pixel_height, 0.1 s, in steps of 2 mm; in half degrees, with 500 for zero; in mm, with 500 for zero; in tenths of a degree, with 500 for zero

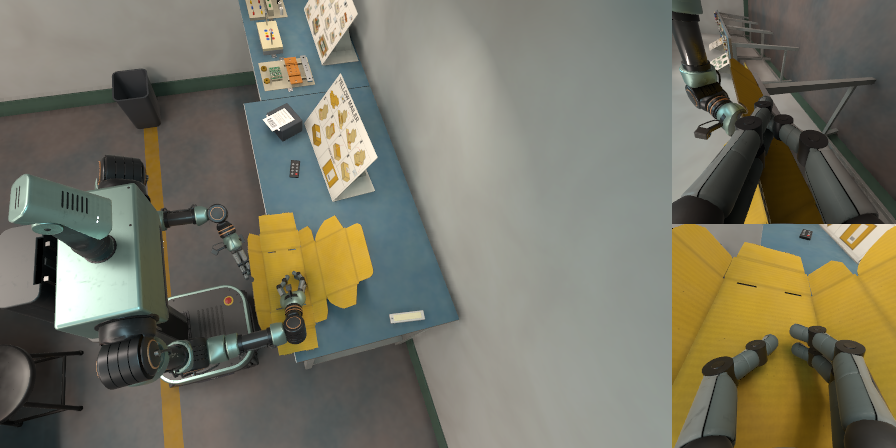R -55 1340 392, -11 48 87, 96 -17 21, 13, tips 0 -15 145, 12 14 146, -12 15 147. L -215 1331 408, 46 44 -77, -22 90 38, 0, tips 0 -17 141, 12 -21 157, -12 -18 157. Base. Camera 2167, 7 91 42, 100 -8 0

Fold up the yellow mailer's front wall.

R290277408498500502501t500500500i500500500m500499501 L255267425506500504500t500484486i500503499m500509499 B500500500
